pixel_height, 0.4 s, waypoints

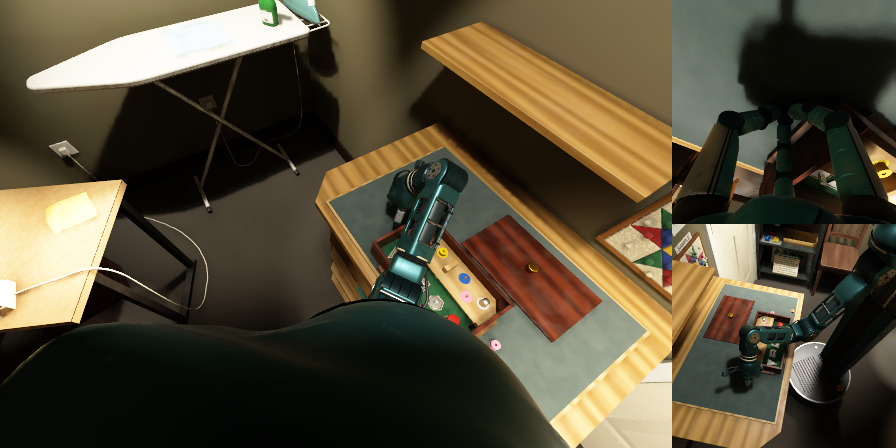R 183 669 432, 0 100 1, 58 0 -81, 15, tips 0 -14 152, 14 8 152, -15 9 152. Base. Camera 703, 0 86 52, 100 0 0

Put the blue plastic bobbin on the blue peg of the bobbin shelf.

R399214037500500500485t500505498i492497496m509495496 B500500500
